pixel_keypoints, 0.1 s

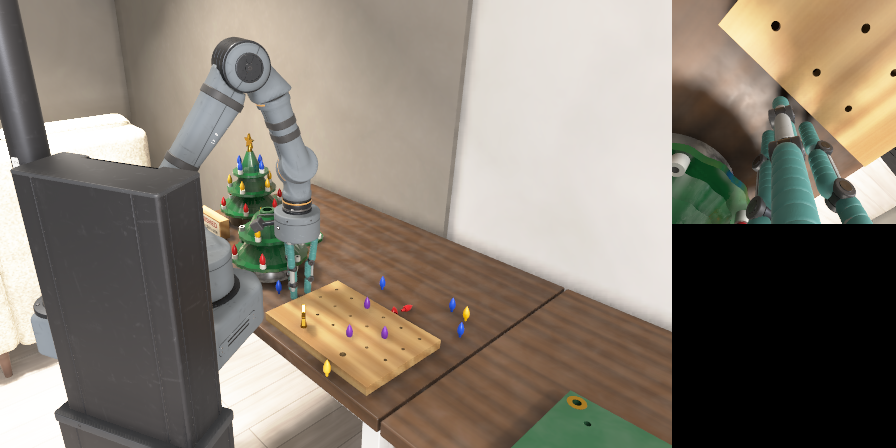R -88 149 1224, -2 91 41, 65 32 -69, 29. Base. Camera 664, 1 -91 -41

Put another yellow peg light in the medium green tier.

R461526500455589500468602500 B500500500
